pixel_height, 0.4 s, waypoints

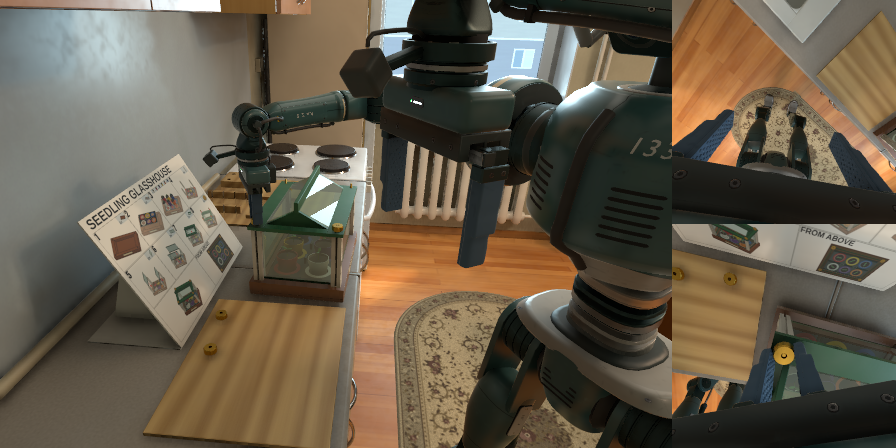R -166 401 888, 0 100 0, -35 0 94, 24. L 86 166 364, 0 100 0, -42 0 91, 110. Base. Camera 596, 1 42 91, 100 -2 0

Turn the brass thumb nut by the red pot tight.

R255215195499605500477 L426220430 B500500500
